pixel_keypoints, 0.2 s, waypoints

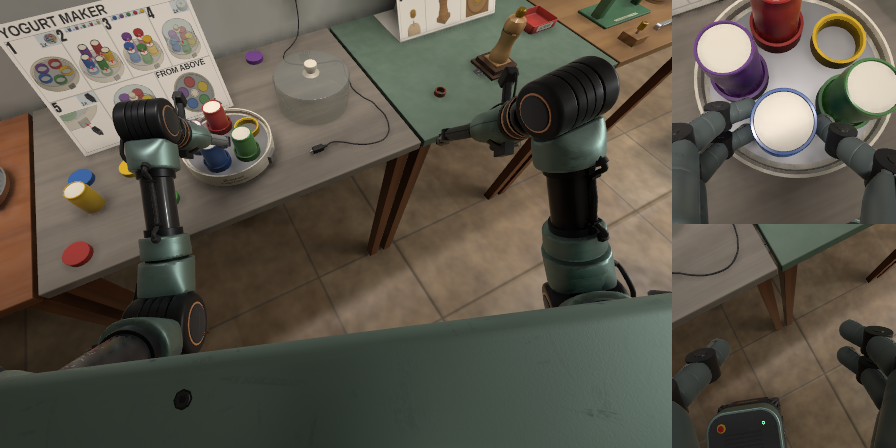R 255 -160 571, -1 -8 100, 100 -1 1, 86, tips 0 -52 146, 12 51 147, -12 51 147. L -298 -184 700, -2 -11 99, 100 -4 2, 44, tips 0 31 145, 12 -29 146, -12 -30 146. Base. Camera 638, 0 -47 -89

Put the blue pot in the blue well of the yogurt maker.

R667351500603374500661373500t500500500i500500500m500500500 L350373512384385510363386510t500484496i500511497m500512497 B500500500
